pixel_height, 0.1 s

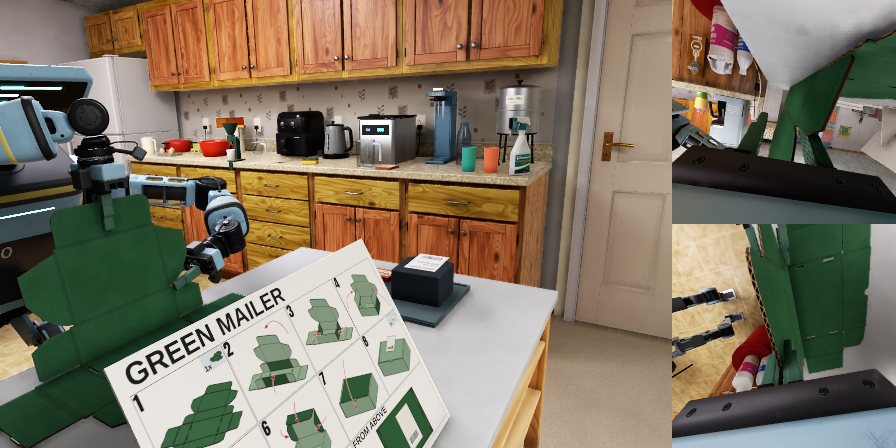R -467 218 896, 0 100 0, 85 0 -53, 2. L -394 386 997, -51 27 -82, 84 -3 -54, 45. Base. Camera 469, -1 25 97, 100 3 0

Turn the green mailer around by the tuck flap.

R105223251500500500499 L185269097499499501500 B500500500
